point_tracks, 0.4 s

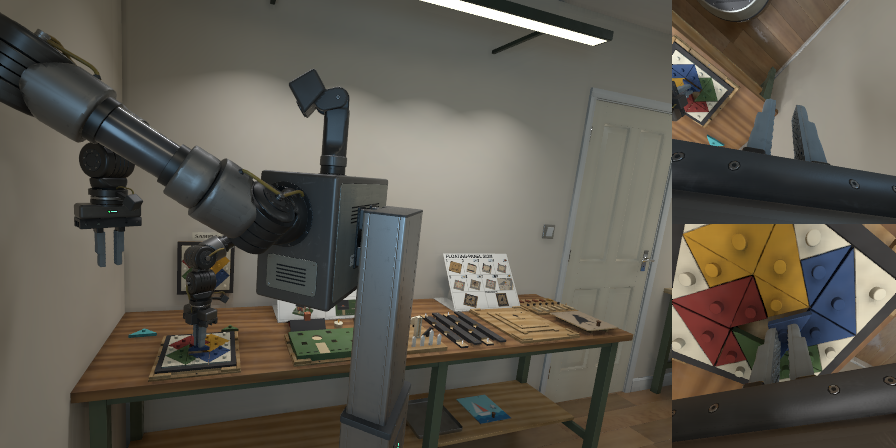R -450 389 1137, -8 99 14, 87 14 -48, 10. L -483 76 738, -7 99 14, -66 6 -75, 19. Base. Camera 1434, 8 -99 -14
0: (199.5, 306.3, 1.121)
1: (195.3, 339.6, 1.145)
2: (201.6, 342.4, 1.130)
10: (107.9, 202.9, 0.721)
11: (98.2, 260.0, 0.723)
12: (119.4, 257.5, 0.753)
base: (0.000, 0.000, 0.000)

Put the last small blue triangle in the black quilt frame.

0: (199.3, 308.7, 1.122)
1: (196.3, 342.4, 1.144)
2: (200.4, 344.3, 1.134)
10: (108.0, 202.8, 0.721)
11: (98.3, 260.0, 0.723)
12: (119.5, 257.4, 0.753)
